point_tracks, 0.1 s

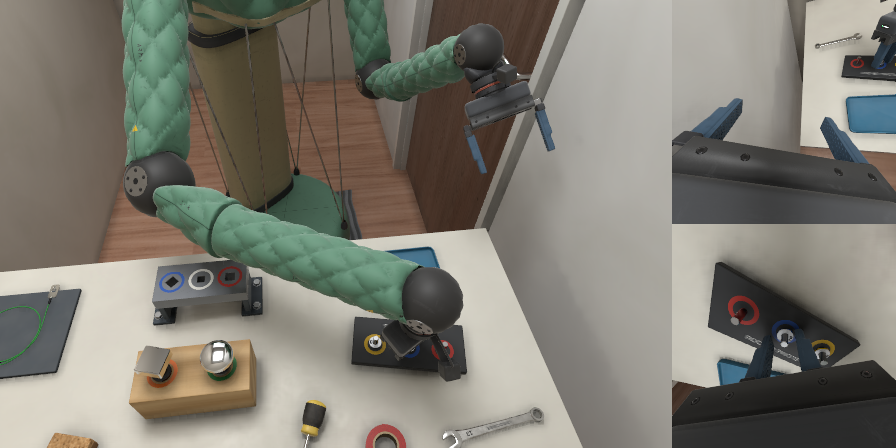R 129 205 772, 1 49 87, -80 53 -29, 31. L 330 -125 808, 32 95 0, -91 31 28, 110. Camera 751, 0 -65 -76
0: (418.5, 318.9, 0.668)
1: (418.9, 331.0, 0.779)
2: (397.2, 348.3, 0.765)
10: (493.0, 93.7, 0.809)
11: (478.8, 167.4, 0.827)
12: (550.9, 142.5, 0.790)

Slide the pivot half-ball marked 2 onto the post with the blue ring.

0: (418.6, 317.1, 0.668)
1: (418.9, 331.2, 0.778)
2: (397.4, 348.5, 0.763)
10: (492.9, 93.7, 0.809)
11: (478.7, 167.3, 0.827)
12: (550.8, 142.3, 0.790)
